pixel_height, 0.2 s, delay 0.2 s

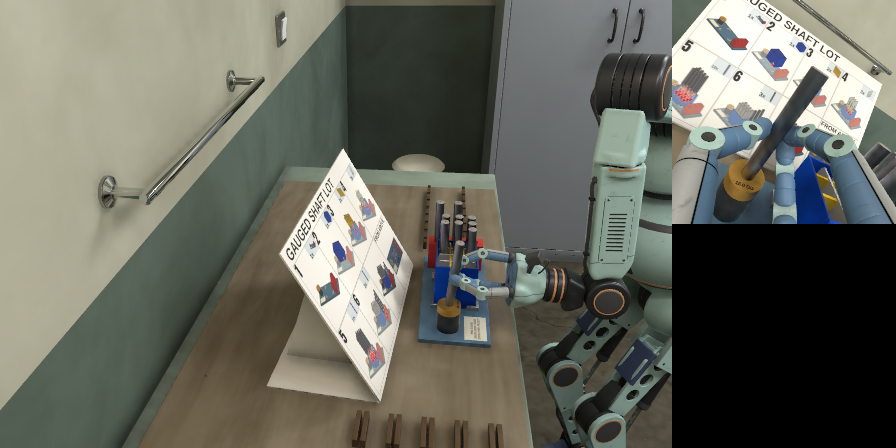R 198 614 946, -98 -8 16, 16 -3 99, 7, tips 0 -21 146, 4 5 145, -6 5 145. Base. Camera 750, -1 47 88, 100 3 0

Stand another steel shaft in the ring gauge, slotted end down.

R453272136498500491509t500524487i476483478m525485479 B500500500
